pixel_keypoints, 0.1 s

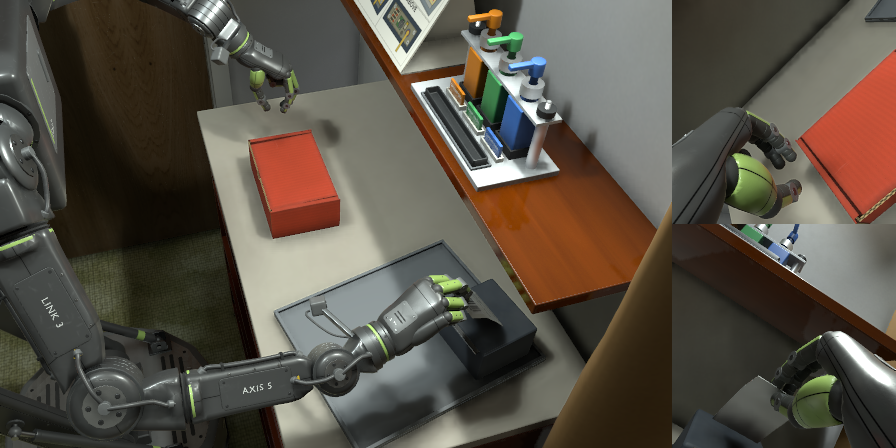R 180 111 1017, 76 1 65, 42 -76 -49, 0, tips 15 43 124, 23 55 124, 6 55 124, -10 40 62, -21 39 56. L -125 -243 1388, 2 71 70, -100 7 -5, 18, tips 15 -30 124, 23 -64 126, 6 -63 125, -10 -41 66, -21 -39 60. Base. Camera 1781, 1 -69 -72

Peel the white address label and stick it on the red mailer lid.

R562614493614614495622597493t501509497i499496498m499495498r500500497l500500498 L436240503429319502450318502t501500500i500500500m500500500r500500499l500500499 B500500500
